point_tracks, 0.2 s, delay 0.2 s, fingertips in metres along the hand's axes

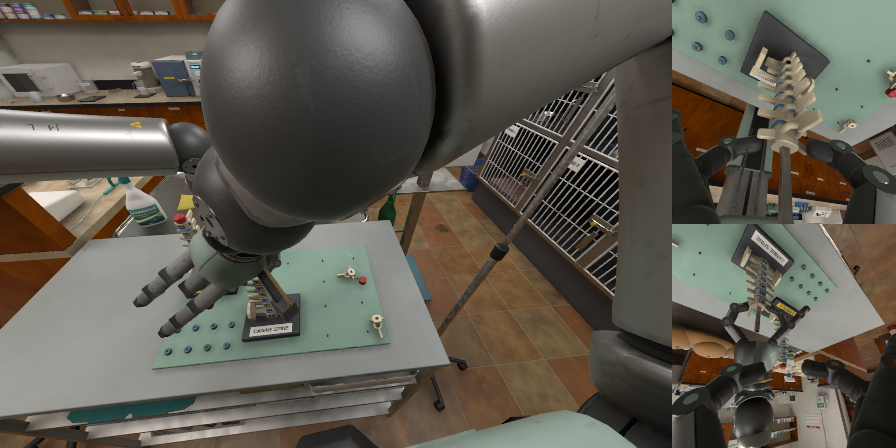R -156 58 335, -47 33 82, -63 52 -57, 33, tips 0 -26 129, 23 103 129, 0 25 131, -23 102 129. L -177 123 509, 24 88 40, 82 -41 40, 42, tips 0 31 129, 23 -101 130, 0 -29 131, -23 -102 129. Base. Camera 636, 0 -74 -67
0: (240.9, 240.4, 0.237)
1: (246.3, 251.3, 0.351)
2: (214.2, 273.5, 0.320)
3 thumb: (0.000, -0.026, 0.129)
4 index: (0.023, 0.103, 0.129)
5 middle: (0.000, 0.025, 0.131)
6 ring: (-0.023, 0.102, 0.129)
10: (234.8, 231.1, 0.461)
11: (269.8, 270.3, 0.521)
12: (243.5, 284.1, 0.496)
13 thumb: (0.000, 0.031, 0.129)
14 index: (0.023, -0.101, 0.130)
15 middle: (0.000, -0.029, 0.131)
16 ring: (-0.023, -0.102, 0.129)
base: (0.000, 0.000, 0.000)

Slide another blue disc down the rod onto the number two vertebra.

0: (253.4, 221.8, 0.256)
1: (250.0, 239.0, 0.367)
2: (221.9, 260.7, 0.334)
5 middle: (0.000, 0.024, 0.131)
10: (229.6, 221.6, 0.452)
11: (266.2, 261.9, 0.514)
12: (239.4, 276.0, 0.489)
13 thumb: (0.000, 0.030, 0.129)
14 index: (0.023, -0.103, 0.129)
15 middle: (0.000, -0.029, 0.130)
16 ring: (-0.023, -0.103, 0.130)
